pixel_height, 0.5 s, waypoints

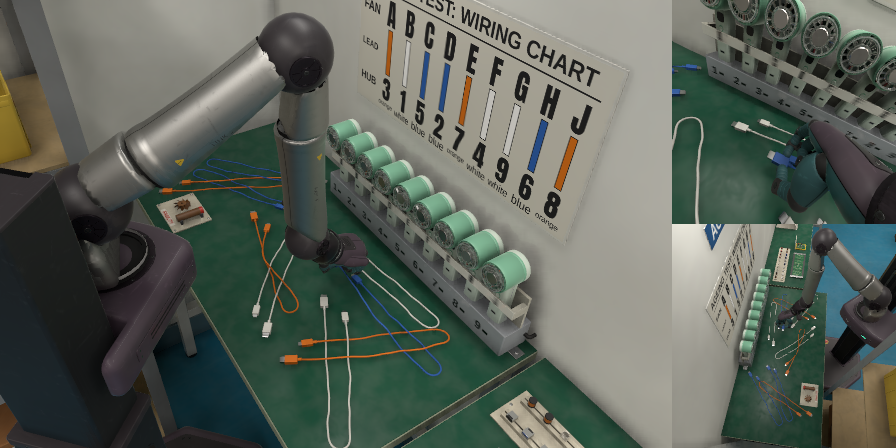R 15 863 857, -15 96 24, 84 0 54, 4, tips 19 33 106, 18 59 108, 6 45 63, -10 42 56, -22 42 51. Base. Camera 901, 1 66 75, 100 -1 0

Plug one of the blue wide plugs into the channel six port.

R352261073515568505496t500508495i502490494m500500500r500501500l500500500 B500500500
